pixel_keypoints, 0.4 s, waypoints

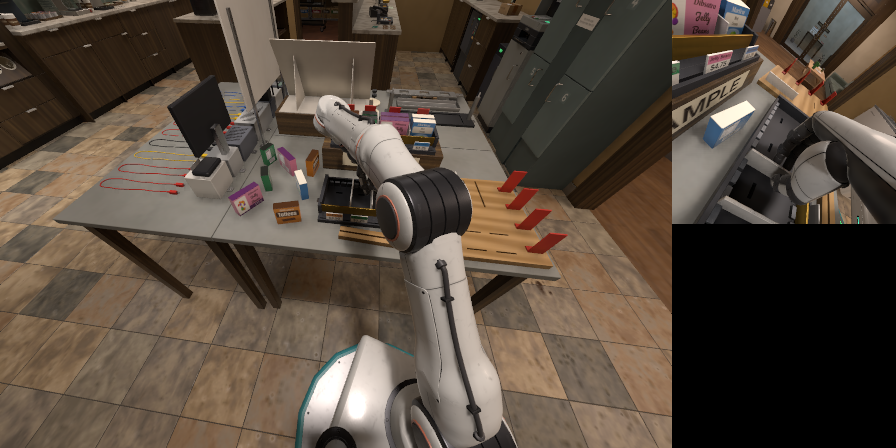R 128 -117 785, 2 66 75, 99 12 -13, 14, tips 22 49 177, 34 84 178, 9 84 178, -14 57 91, -30 56 84. Base. Camera 581, 0 -63 -77

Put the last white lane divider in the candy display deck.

R540400486529444489542446487t500499500i500501501m500501500r500500503l500500500
